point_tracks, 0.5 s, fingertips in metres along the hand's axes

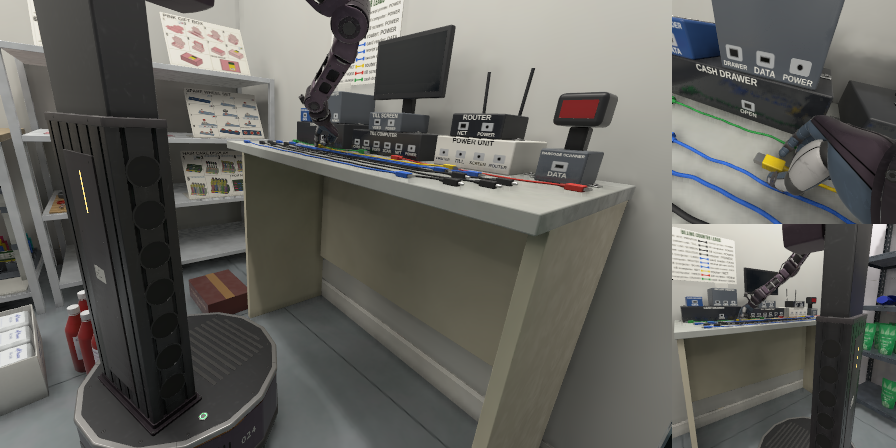R -53 -290 1116, -36 66 66, 81 -14 57, 13, tips 12 21 105, 13 57 105, 5 37 63, -8 34 56, -17 33 50. Base. Camera 939, 6 -95 -31
0: (331.9, 113.5, 1.036)
1: (316.5, 143.1, 1.106)
2: (324.1, 143.1, 1.125)
3 thumb: (0.012, 0.021, 0.105)
4 index: (0.013, 0.057, 0.105)
5 middle: (0.005, 0.037, 0.063)
6 ring: (-0.008, 0.034, 0.056)
7 little: (-0.017, 0.033, 0.050)
base: (0.000, 0.000, 0.000)

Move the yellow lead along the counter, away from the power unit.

0: (331.8, 114.5, 1.038)
1: (316.3, 143.8, 1.107)
2: (323.9, 143.9, 1.127)
3 thumb: (0.012, 0.021, 0.104)
5 middle: (0.005, 0.037, 0.062)
6 ring: (-0.008, 0.034, 0.055)
7 little: (-0.018, 0.033, 0.050)
base: (0.000, 0.000, 0.001)
